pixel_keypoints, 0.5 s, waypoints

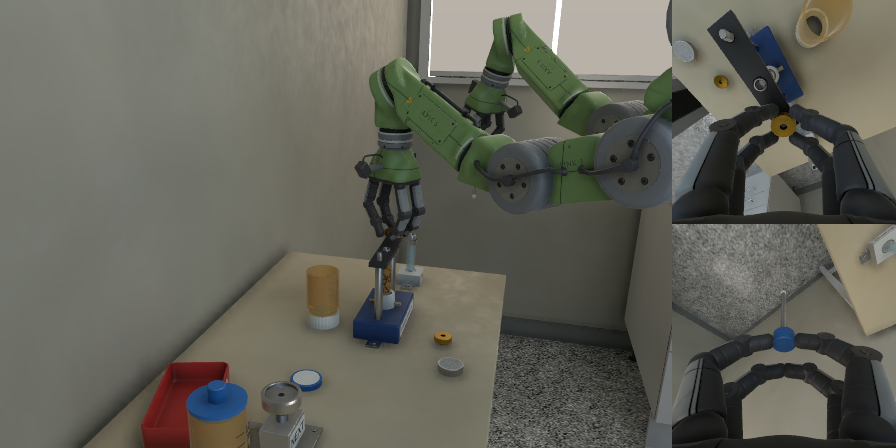R 303 -176 1400, -20 80 56, -82 18 -55, 17, tips 18 -16 131, 18 17 131, -18 5 130, -18 -6 130. L 102 10 1121, 0 95 31, -67 -23 71, 11, tips 18 13 146, 18 -14 146, -18 -14 147, -18 14 146. Base. Camera 519, 0 -95 -31

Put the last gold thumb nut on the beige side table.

R651308500637380497629382503t500514491i502477484m500479485r500520485 L557409500550506494561508505t500495499i500505499m500506498r500494499 B500500500
